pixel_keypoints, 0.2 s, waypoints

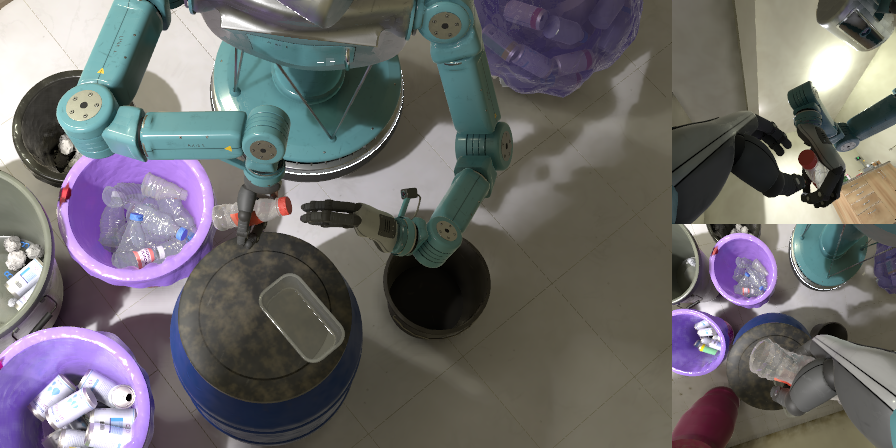R -152 25 1625, -28 93 22, 21 -17 96, 0, tips 16 37 121, 21 59 122, 4 41 123. L -37 -12 1599, -98 -4 17, 16 20 97, 41, tips 15 -19 125, 24 -75 125, 6 -75 126. Camera 2366, 5 -32 -95

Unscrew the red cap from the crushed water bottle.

R432421499404519501408516501t500508498i500493498m501494497 L549496499481491502473488498t500500500i500500500m500500500
